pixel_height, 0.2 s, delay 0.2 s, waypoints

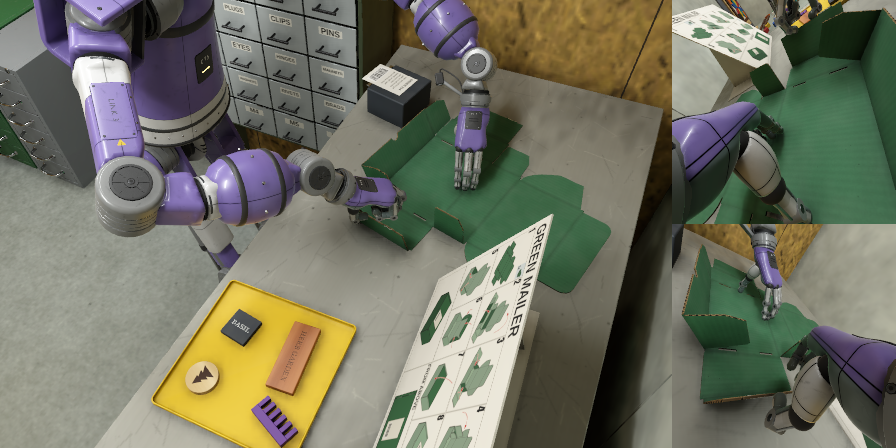R 45 847 708, 13 99 3, 96 -13 25, 22, tips 19 22 105, 16 74 107, 6 44 74, -10 40 66. L 240 899 896, 2 100 -4, 17 3 99, 96, tips 16 13 122, 21 -106 124, 4 -107 125, -13 -107 122. Base. Camera 914, -4 77 63, 100 5 0

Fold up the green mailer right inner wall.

R378218064501502501502t499497501i500500500m500500500r500500500 L456170000504501502493t502495501i500500500m503512504r500500500 B500500500
